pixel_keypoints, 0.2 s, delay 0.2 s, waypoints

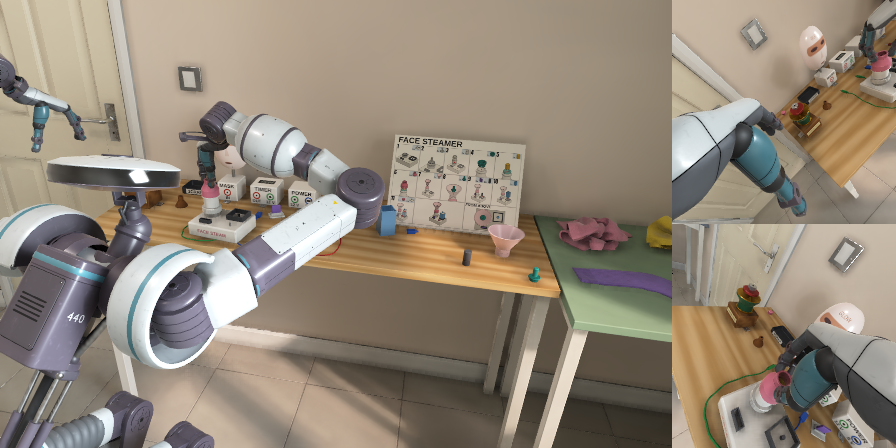R -390 -139 1509, -7 86 51, -36 -50 79, 22, tips 20 35 153, 35 77 155, 9 78 154. L -826 -249 1459, -3 89 45, -47 38 -79, 119, tips 21 14 152, 30 -130 154, 6 -130 154. Base. Camera 722, 3 -90 -44

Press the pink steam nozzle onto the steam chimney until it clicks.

R371375500374433503372427495t505533488i496481493m499483494 L216314501203383501245366501 B500500500
